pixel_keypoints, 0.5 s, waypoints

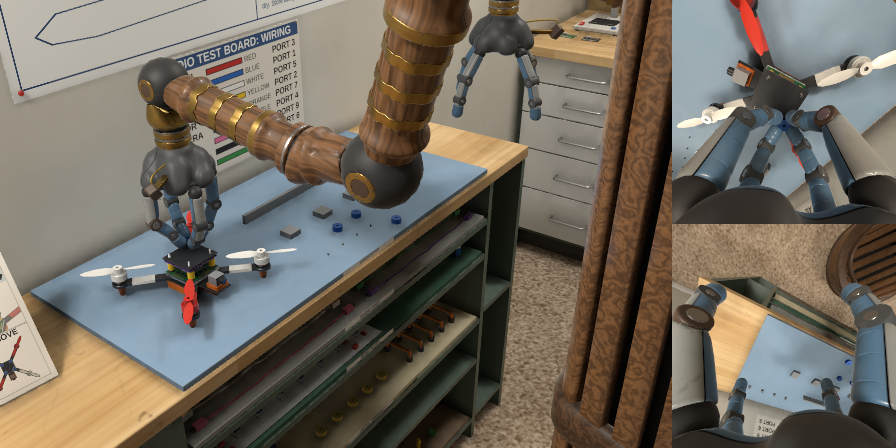R 343 -269 1546, 3 87 49, -83 30 -47, 195, tips 0 -110 179, 109 0 179, 0 109 179, -109 0 179. L -262 21 1292, 4 87 50, -81 32 -50, 14, tips 0 17 178, 16 1 178, 0 -17 179, -18 0 179. Base. Camera 1598, -3 -87 -49

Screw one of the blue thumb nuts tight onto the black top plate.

R663228500694296500621328500 L342427500347516509357518491t500492496i489502494m501513494r512498494 B500500500
